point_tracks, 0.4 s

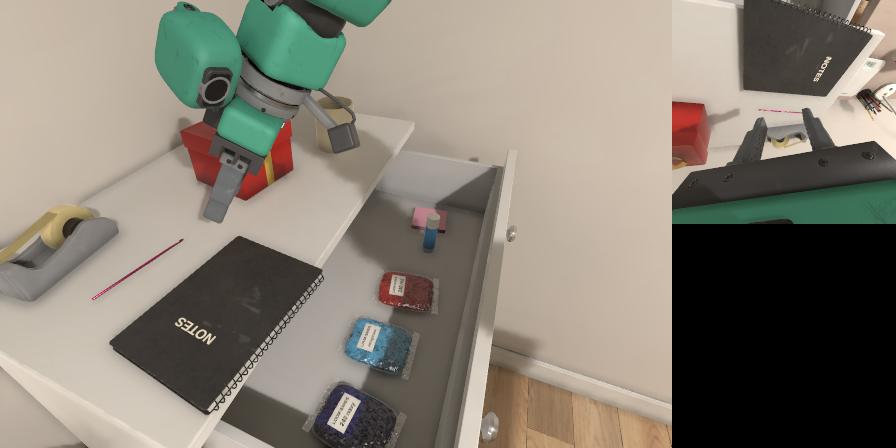R -125 -32 410, -48 71 51, -4 56 -83, 50. Camera 536, -2 -79 -62
0: (263.9, 100.5, 0.349)
1: (232.3, 180.4, 0.439)
2: (213.7, 211.6, 0.381)

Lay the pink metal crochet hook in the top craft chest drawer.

0: (219.5, 143.7, 0.418)
1: (183.7, 197.2, 0.501)
2: (168.1, 227.7, 0.448)
